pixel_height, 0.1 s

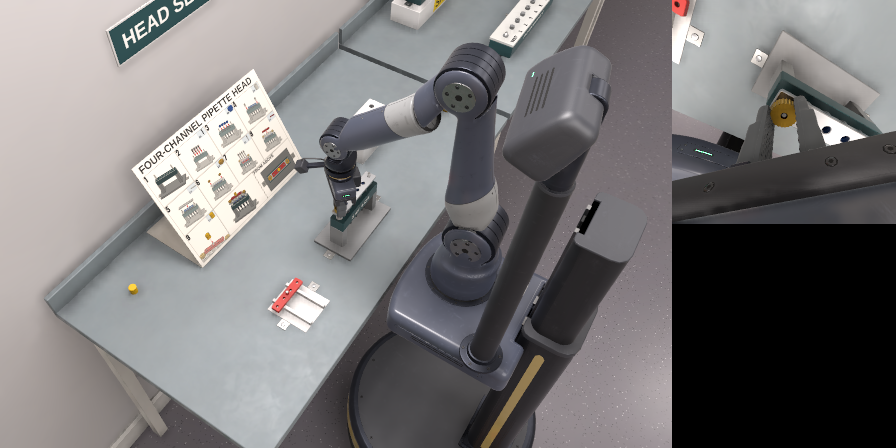R 15 1117 905, 0 100 1, -24 0 97, 23. Base. Camera 1262, 0 79 61, 100 -1 0

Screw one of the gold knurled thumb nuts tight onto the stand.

R338206145500508500477 B500500500
